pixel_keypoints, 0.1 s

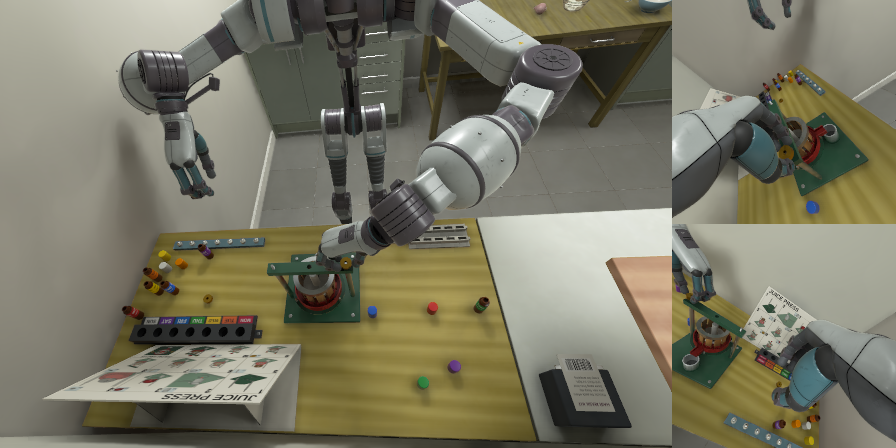R -325 -107 765, 13 58 81, -2 81 -58, 41, tips 21 27 153, 34 89 154, 9 88 155. L 25 91 734, 11 55 83, 99 -1 -12, 24, tips 21 -36 153, 34 -80 154, 8 -80 154. Base. Camera 899, -13 -55 -82

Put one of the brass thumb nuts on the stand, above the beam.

R345379500373424497368448503t500500500i500500500m500500500 L505516500522554499496554502t500510499i499490500m500490500 B500500500
